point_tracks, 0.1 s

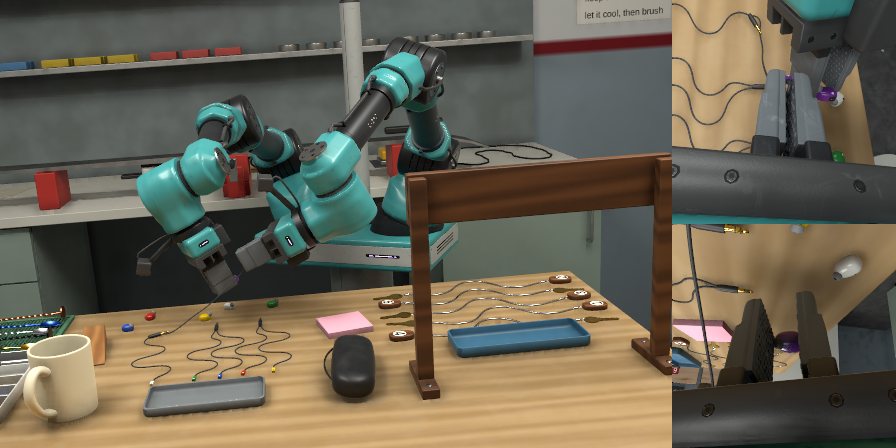R -197 103 1344, 46 85 25, -38 -6 92, 20. L -147 56 1291, -87 47 16, 5 -23 97, 4. Camera 466, -7 -97 -23
0: (186.5, 223.4, 1.315)
1: (224.4, 283.9, 1.326)
2: (218.7, 280.8, 1.363)
10: (309.1, 223.0, 1.272)
11: (248.0, 254.8, 1.302)
12: (245.8, 258.7, 1.279)

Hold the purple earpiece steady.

0: (177.1, 224.8, 1.319)
1: (220.6, 280.1, 1.334)
2: (219.2, 278.7, 1.353)
10: (312.0, 221.5, 1.306)
11: (252.5, 252.7, 1.336)
12: (250.6, 256.0, 1.316)
